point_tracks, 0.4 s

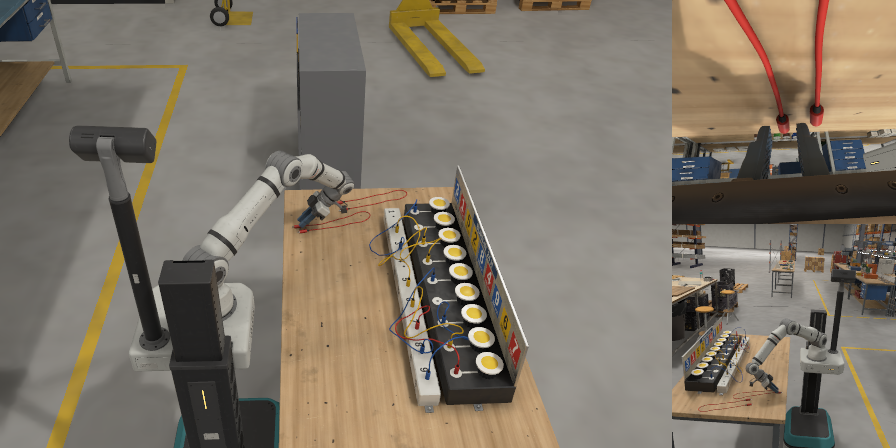R -131 -9 2367, -70 64 32, 20 60 -77, 24. Base. Camera 1480, 1 -79 -62
0: (322.5, 200.3, 2.329)
1: (299.9, 217.3, 2.384)
2: (301.8, 224.2, 2.350)
base: (0.000, 0.000, 0.000)

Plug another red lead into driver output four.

0: (320.4, 203.0, 2.336)
1: (297.9, 220.0, 2.391)
2: (299.8, 226.9, 2.357)
